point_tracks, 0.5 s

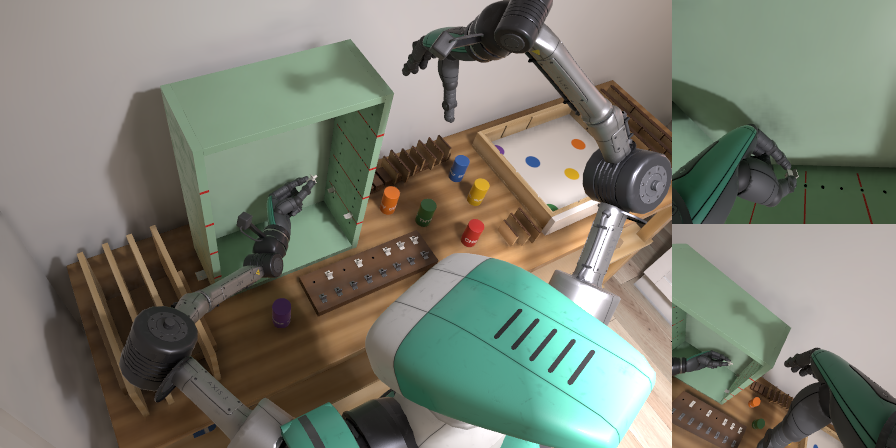R 149 -214 866, -10 57 81, -46 -75 47, 96, tips 15 -12 123, 21 106 124, 4 106 125, -13 107 122, -28 104 102. L -66 -91 1201, 74 -64 20, 54 38 -75, 2, tips 15 -34 124, 16 -58 126, 6 -44 68, -10 -41 61, -22 -40 55. Base. Camera 1126, 10 -57 -81
0: (448.4, 24.6, 0.769)
1: (448.5, 113.5, 0.839)
2: (409.1, 67.5, 0.894)
3: (0.015, -0.012, 0.123)
4: (0.021, 0.106, 0.124)
5: (0.004, 0.106, 0.125)
6: (-0.013, 0.107, 0.122)
7: (-0.028, 0.104, 0.102)
10: (264.0, 216.6, 1.177)
11: (307.8, 183.6, 1.193)
12: (302.8, 180.4, 1.209)
13: (0.015, -0.034, 0.124)
14: (0.016, -0.058, 0.126)
15: (0.006, -0.044, 0.068)
16: (-0.010, -0.041, 0.061)
17: (-0.022, -0.040, 0.055)
base: (0.000, 0.000, 0.000)

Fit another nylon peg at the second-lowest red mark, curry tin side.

0: (448.7, 24.5, 0.768)
1: (448.7, 113.4, 0.839)
2: (409.4, 67.4, 0.893)
10: (262.4, 197.2, 1.164)
11: (312.5, 176.8, 1.194)
12: (308.0, 171.8, 1.206)
13: (0.017, -0.039, 0.123)
14: (0.016, -0.053, 0.124)
17: (-0.021, -0.040, 0.055)
